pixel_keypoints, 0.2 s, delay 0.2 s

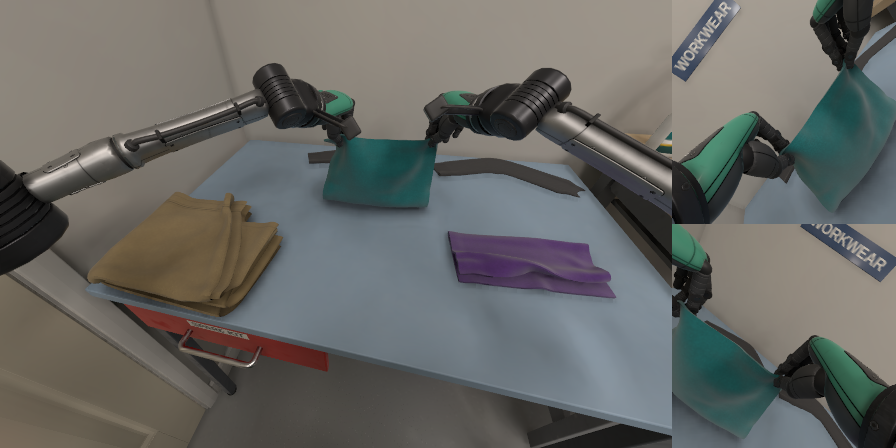R 200 -175 527, -7 34 94, -5 -94 33, 0, tips 17 41 125, 22 52 126, 4 48 126, -13 47 122, -28 49 109. L 11 -185 553, 10 34 94, -53 81 -23, 0, tips 16 -38 125, 22 -52 126, 8 -49 125, -12 -47 122, -28 -49 109. Base. Head 8 30. Camera 1221, -3 -74 -67

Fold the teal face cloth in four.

R626349480595418485593401488t504545472i496473486m501487493l500500500 L495350480499412487504401486t505456473i496528485m497511494r500500500l500500500 B500500500
